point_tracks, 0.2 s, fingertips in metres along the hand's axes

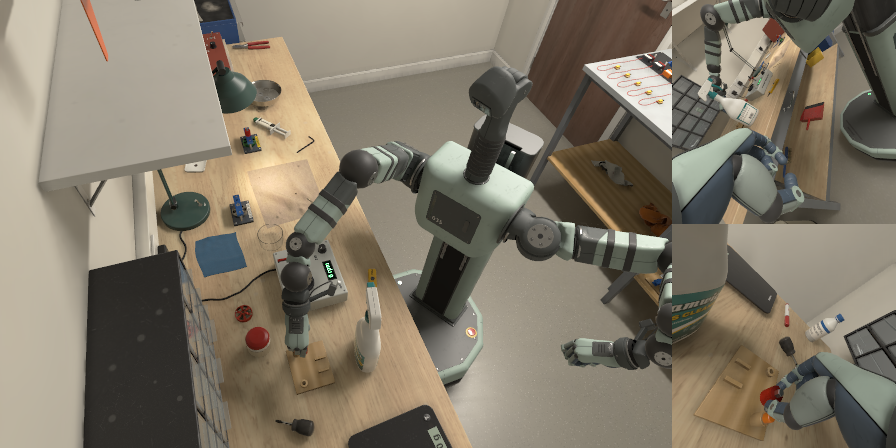R -82 305 1084, -2 62 78, -1 78 -62, 6, tips 13 27 104, 13 53 105, 6 38 53, -9 36 47. L 565 320 1035, -2 61 79, 94 29 -20, 6, tips 14 -26 90, 15 -53 92, 5 -36 63, -9 -34 56. Base. Camera 1115, 2 -62 -79
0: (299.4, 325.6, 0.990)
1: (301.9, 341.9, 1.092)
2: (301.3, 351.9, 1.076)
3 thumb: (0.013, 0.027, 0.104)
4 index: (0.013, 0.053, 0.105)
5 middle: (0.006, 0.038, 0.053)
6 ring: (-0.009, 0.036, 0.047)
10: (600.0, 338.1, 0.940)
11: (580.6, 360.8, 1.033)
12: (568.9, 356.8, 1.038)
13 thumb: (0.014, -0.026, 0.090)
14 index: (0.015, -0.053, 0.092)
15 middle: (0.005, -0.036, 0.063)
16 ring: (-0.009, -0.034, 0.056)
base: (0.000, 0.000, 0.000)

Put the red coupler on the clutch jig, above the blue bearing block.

0: (291.2, 308.0, 0.989)
1: (294.6, 326.8, 1.090)
2: (293.6, 334.4, 1.077)
3 thumb: (0.014, 0.039, 0.100)
4 index: (0.015, 0.041, 0.101)
10: (599.9, 338.0, 0.941)
11: (580.5, 360.7, 1.033)
12: (569.0, 356.8, 1.038)
14 index: (0.014, -0.053, 0.092)
15 middle: (0.005, -0.036, 0.062)
